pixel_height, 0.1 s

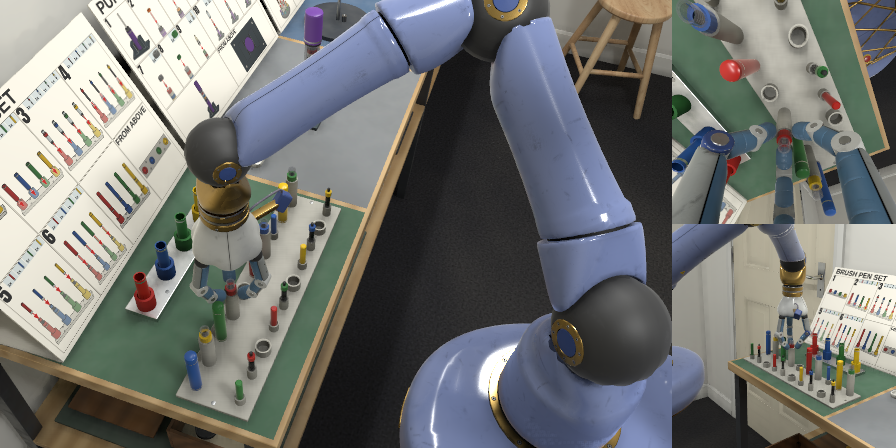R -92 723 508, 0 100 0, 21 0 -98, 20, tips 0 -18 146, 16 9 147, -15 9 147. Base. Camera 801, 6 75 66, 100 -7 0

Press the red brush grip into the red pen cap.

R230285078500500500492t500504500i496497500m504497500
